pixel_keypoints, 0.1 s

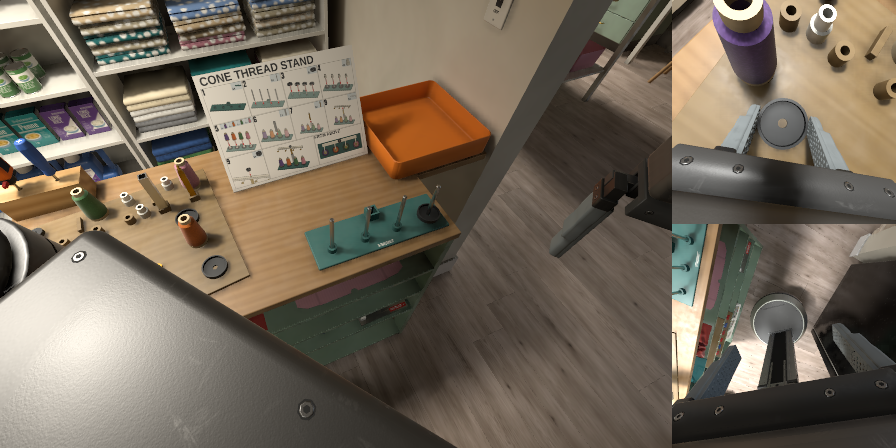R 272 42 285, 0 58 81, 87 40 -28, 110. L -620 125 698, -39 26 89, 62 -64 46, 56. Base. Head 29 54. Camera 1525, 0 -58 -81

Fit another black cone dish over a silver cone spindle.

R901430500718523500870617500 L198570495238564492208596499 B500500500
